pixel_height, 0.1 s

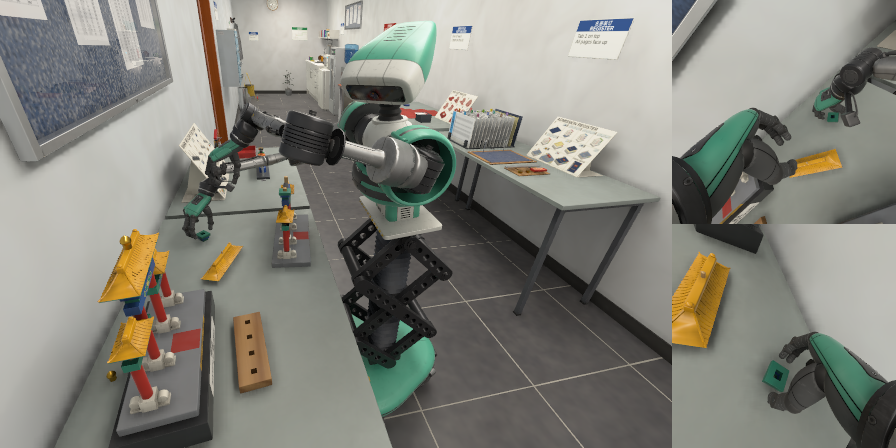R -479 633 1023, -1 100 1, -54 0 -84, 57, tips 15 11 124, 24 82 126, 7 83 125, -10 40 66, -21 39 59. L -329 390 935, -1 100 -1, 99 1 10, 31, tips 15 -24 124, 24 -70 126, 6 -69 125, -10 -41 66, -21 -39 60. Base. Camera 672, 2 50 87, 100 -3 0

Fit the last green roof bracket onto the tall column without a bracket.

R201232030500500500489t501510500i500496500m500496500r500500498l500500499 L225179282500500500501t500500500i500500500m500500500r500500500l500500500 B500500500
